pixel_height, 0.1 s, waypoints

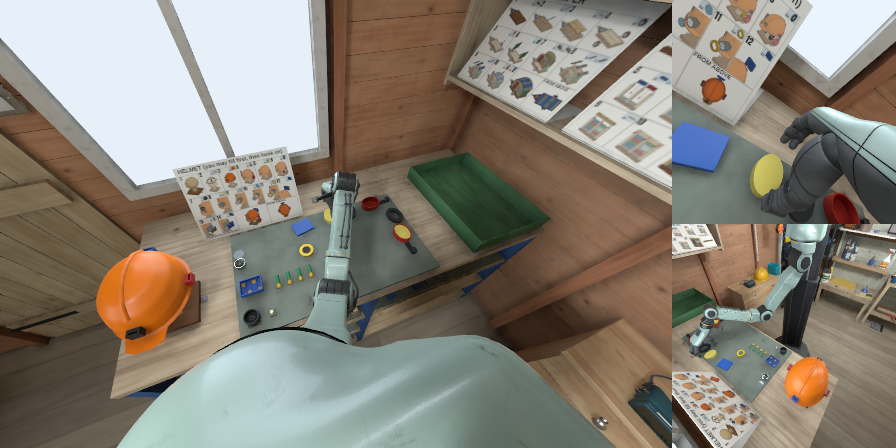R -24 699 645, 0 100 0, -27 0 96, 86, tips 19 3 149, 30 108 150, 8 109 150, -14 49 80. Base. Head -36 52. Camera 780, 0 78 62, 100 0 0

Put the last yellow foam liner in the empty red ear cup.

R330211052501500500501i500499500m500501500r500500500 B500500500 E501500
